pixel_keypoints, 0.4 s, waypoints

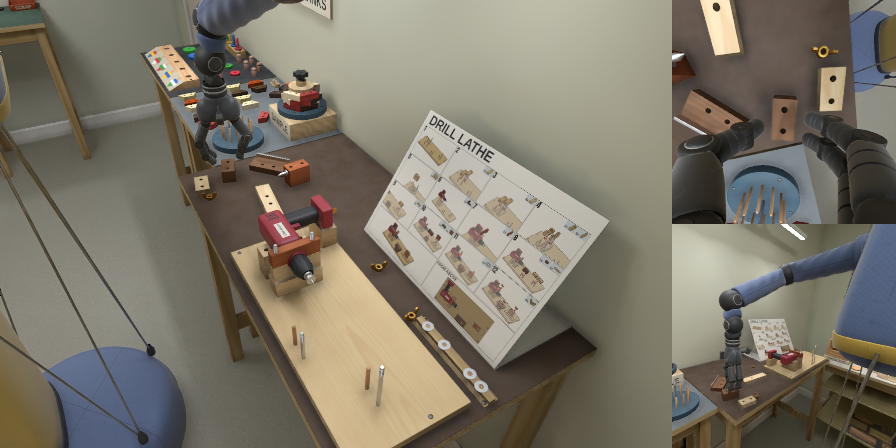R -308 -195 1321, 0 78 63, -98 12 -15, 51, tips 0 -38 177, 15 36 178, -15 36 178. Base. Camera 749, 0 -78 -63

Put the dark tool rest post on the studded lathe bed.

R385357521402413519381415521t500500500i500500500m500500500
